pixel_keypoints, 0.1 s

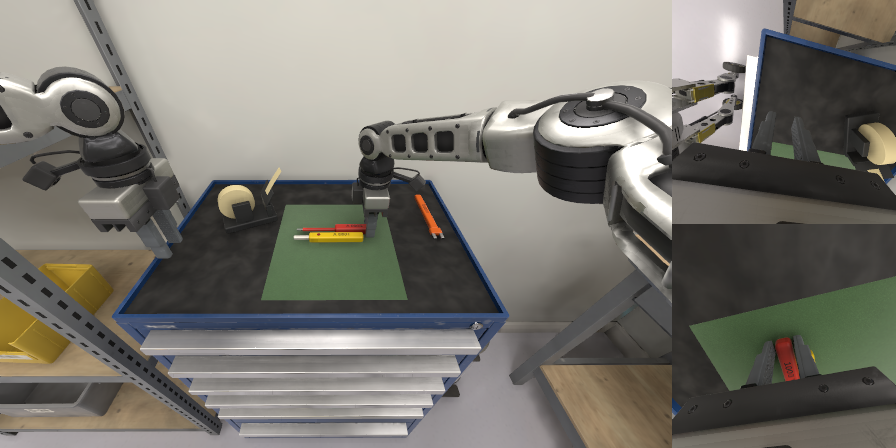R 79 7 589, 0 77 64, 0 64 -77, 29. L -270 31 398, 0 77 64, 0 -64 77, 24. Base. Head 0 40. Camera 402, 0 -77 -64

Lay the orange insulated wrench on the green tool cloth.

R539428482532485490535509479 L292428500339513500325542500 B500500500
